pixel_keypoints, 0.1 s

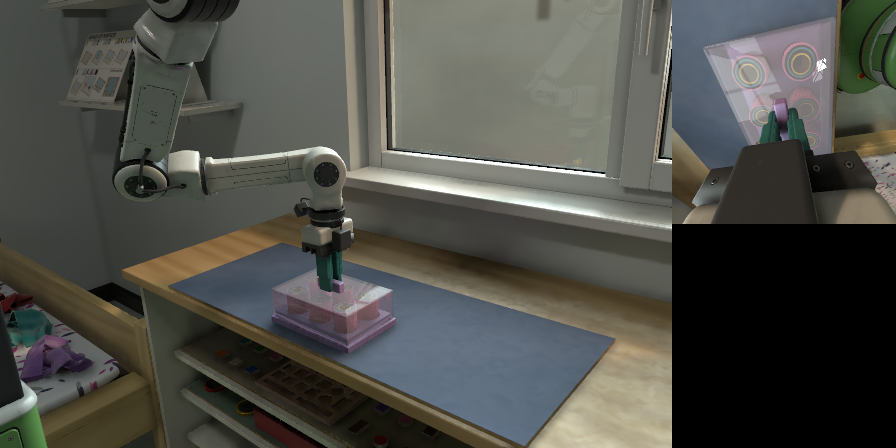R -10 114 1111, 5 95 30, -68 26 -69, 15. Base. Camera 549, -5 -95 -31

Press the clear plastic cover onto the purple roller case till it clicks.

R490497500502579504485591496
